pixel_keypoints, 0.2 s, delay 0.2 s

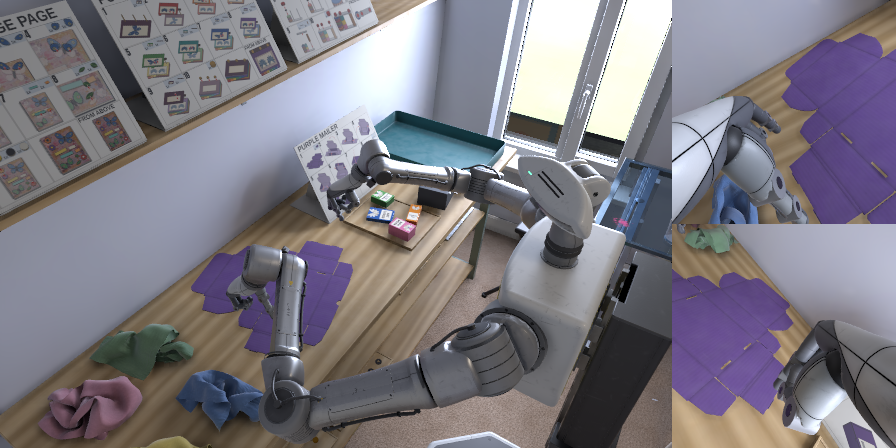R 18 -23 1649, 6 83 55, -99 -2 14, 0, tips 23 48 87, 19 51 134, 7 47 80, -10 43 72. L -211 224 1384, 23 77 59, 87 11 -48, 74, tips 9 10 133, 16 -112 134, 7 -47 80, -10 -43 71. Base. Camera 1172, -1 -78 -62

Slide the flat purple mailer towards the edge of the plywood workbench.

R479445529476492531470491529t500500501i500500500m501500500r500500500 L407592517434644517409635514t500500500i500500501m500500500r500500500 B500500500
